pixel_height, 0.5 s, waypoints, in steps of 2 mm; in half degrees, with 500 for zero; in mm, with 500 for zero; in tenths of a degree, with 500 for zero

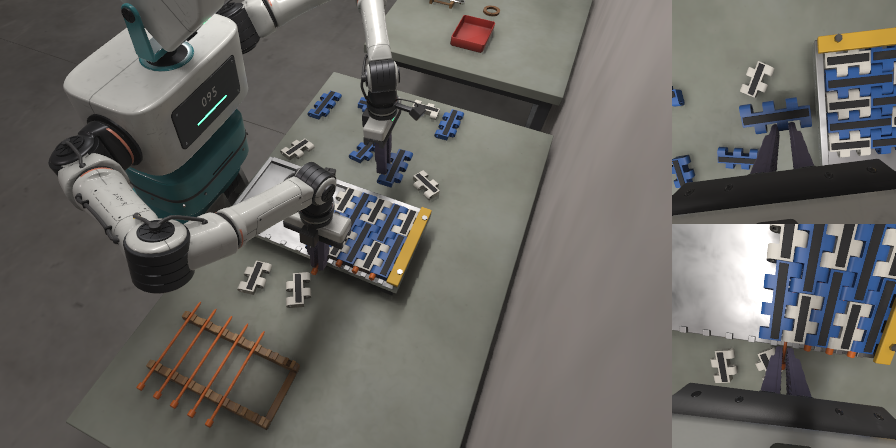R -41 911 570, 0 100 0, 90 0 -43, 8. L 115 889 838, 8 100 -3, -39 0 -92, 18. Base. Camera 1827, 0 80 59, 100 0 0

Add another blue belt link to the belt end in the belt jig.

R316264458500500499512 L338174479500503500482 B500500500
